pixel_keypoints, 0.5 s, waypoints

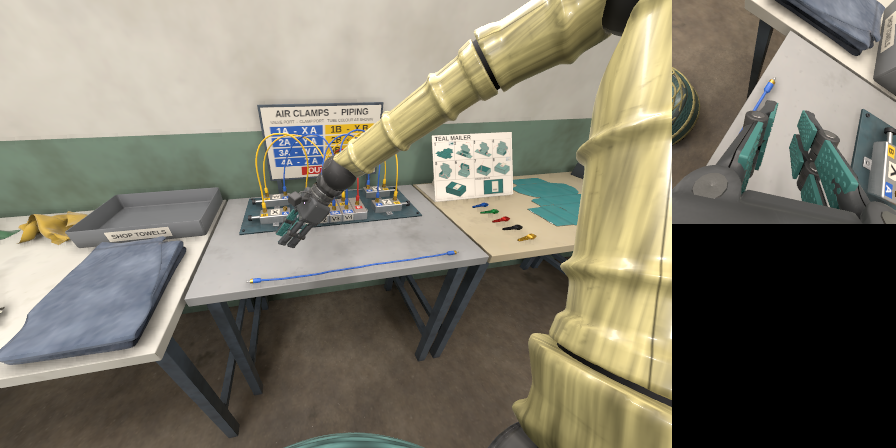R -135 34 631, -63 70 35, -35 -65 67, 27. Base. Head -18 34. Camera 511, 0 -82 -57

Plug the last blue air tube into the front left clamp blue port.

R464513496429555467431537477 B500500500
